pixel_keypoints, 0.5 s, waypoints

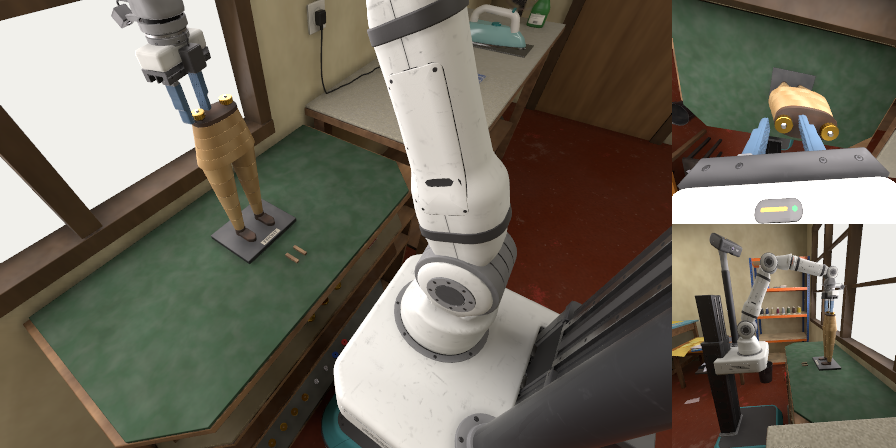R -260 -212 604, 2 66 75, 34 -71 62, 42. Base. Camera 1443, -2 -66 -75

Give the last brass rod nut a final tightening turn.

R335183466359309468365285474
